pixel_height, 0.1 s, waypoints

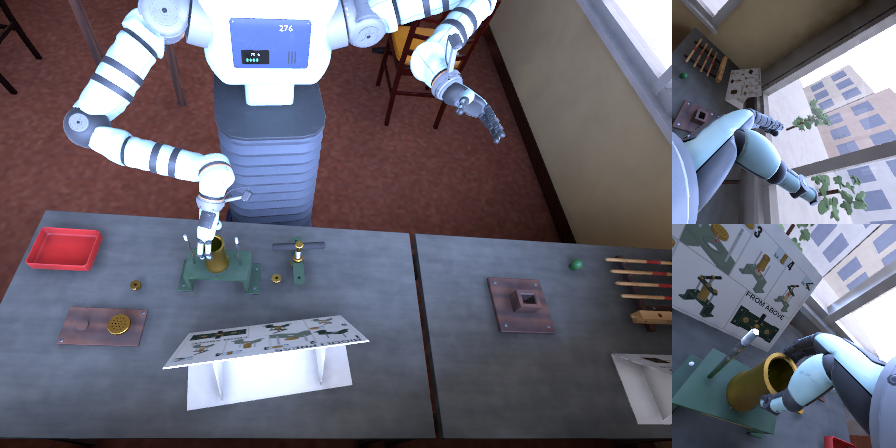R -199 901 497, 0 100 0, -25 0 -97, 50, tips 13 7 104, 20 70 105, 5 69 106. L 341 477 567, -11 -17 -98, -92 -35 17, 81, tips 13 10 103, 18 -89 104, 3 -89 105. Base. Camera 1094, 11 83 54, 99 -13 0

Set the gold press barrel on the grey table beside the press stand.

R212245193500500500482t503541488i498478496m499481494 L479122617500500500500 B500500500
